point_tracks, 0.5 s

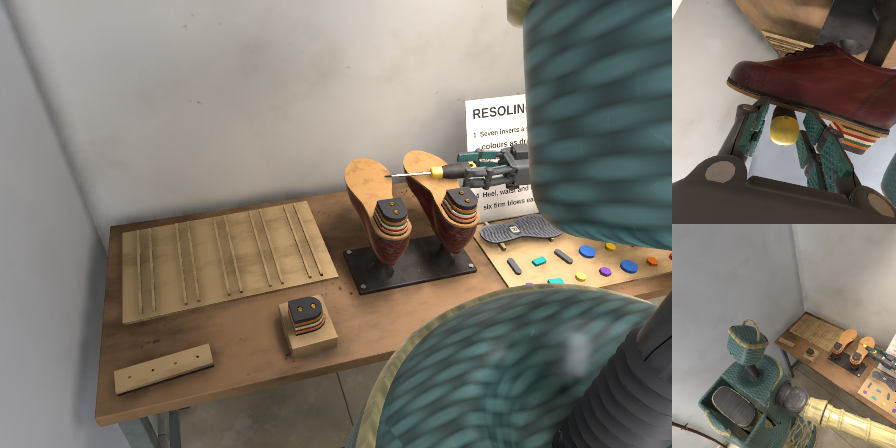R 293 -120 1090, -99 9 -7, 11 67 -73, 46. Base. Camera 822, 3 -74 -67
0: (519.6, 164.6, 1.098)
1: (462.8, 160.5, 1.114)
2: (472.0, 178.1, 1.066)
base: (0.000, 0.000, 0.000)

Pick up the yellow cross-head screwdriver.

0: (518.8, 164.6, 1.097)
1: (461.9, 160.5, 1.113)
2: (471.1, 178.0, 1.064)
